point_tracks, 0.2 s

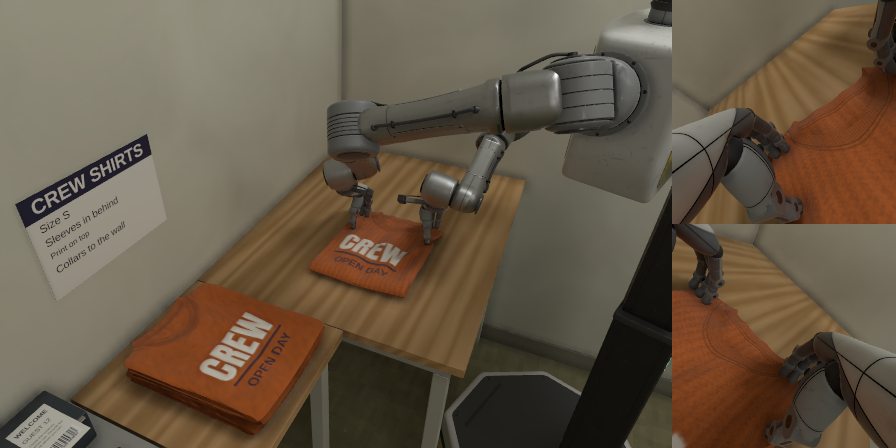R 254 22 1411, 0 83 56, 22 -55 81, 59, tips 12 13 134, 24 89 135, 6 89 136, -12 89 131. L 70 -16 1493, 0 83 56, -43 51 -75, 60, tips 12 -13 134, 25 -89 136, 7 -89 135, -11 -89 131. Base. Camera 854, 0 -83 -56
0: (429.8, 194.3, 1.343)
1: (424.4, 239.1, 1.379)
2: (426.4, 223.2, 1.443)
3: (0.012, 0.013, 0.134)
4: (0.024, 0.089, 0.135)
5: (0.006, 0.089, 0.136)
6: (-0.012, 0.089, 0.131)
10: (359.6, 182.5, 1.426)
11: (353.2, 224.6, 1.464)
12: (363.7, 211.1, 1.523)
13: (0.012, -0.013, 0.134)
14: (0.025, -0.089, 0.136)
15: (0.007, -0.089, 0.135)
16: (-0.011, -0.089, 0.131)
base: (0.000, 0.000, 0.000)

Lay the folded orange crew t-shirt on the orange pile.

0: (428.9, 195.1, 1.346)
1: (423.5, 239.8, 1.381)
2: (425.5, 223.9, 1.445)
5: (0.006, 0.089, 0.135)
10: (359.4, 183.2, 1.427)
11: (353.0, 225.4, 1.464)
12: (363.6, 211.7, 1.525)
13: (0.013, -0.011, 0.134)
14: (0.025, -0.089, 0.135)
15: (0.007, -0.091, 0.136)
